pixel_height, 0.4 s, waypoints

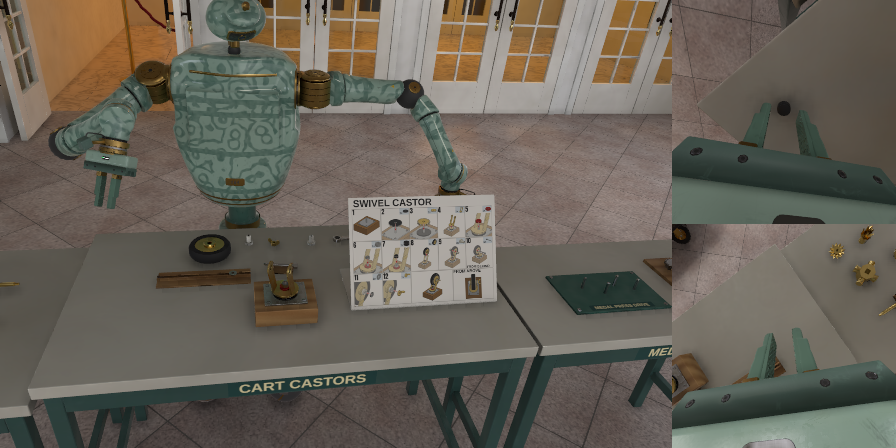R -525 617 1102, -13 88 -46, -97 -2 23, 23. L 408 870 1490, 0 100 0, -63 0 -78, 34. Base. Camera 902, 3 50 86, 100 -6 0

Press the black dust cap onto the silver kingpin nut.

R104202284 L440232016500500499466 B500500500
